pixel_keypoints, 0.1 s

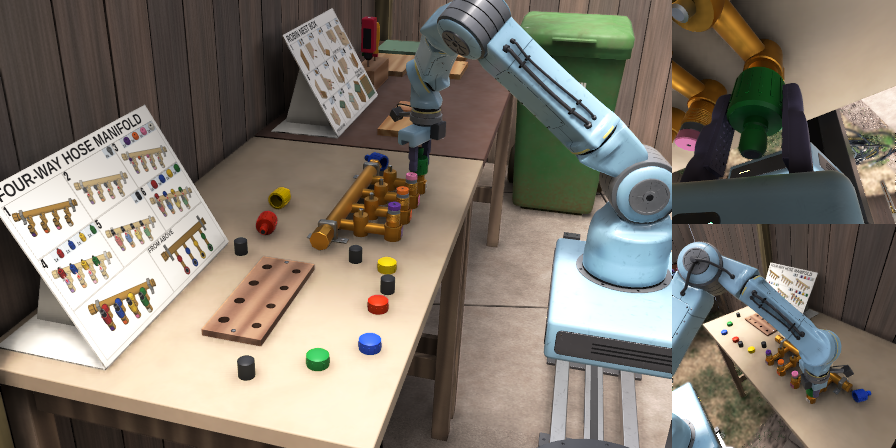R 195 -142 1650, 0 90 44, 62 -34 70, 36. Camera 662, 0 -90 -44

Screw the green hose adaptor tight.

R592326496580407503598401491
